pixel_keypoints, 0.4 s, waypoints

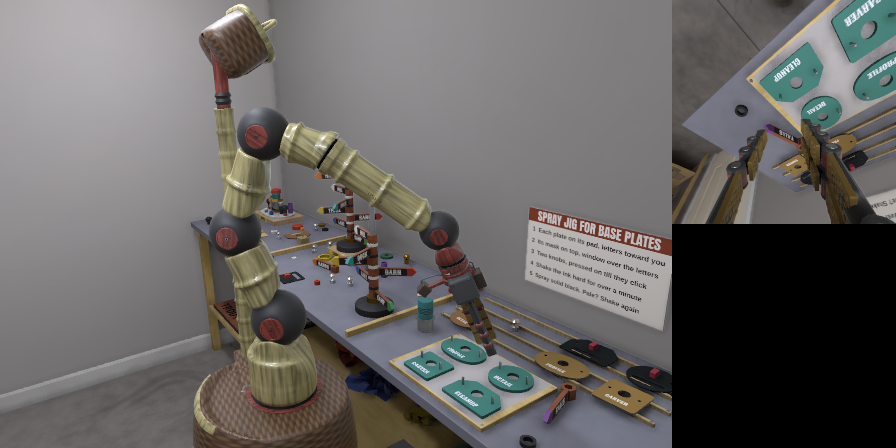R 332 255 1126, 43 87 24, 8 -30 95, 47. Base. Camera 761, -5 -96 -28

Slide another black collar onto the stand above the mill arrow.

R656657426681742428670714432
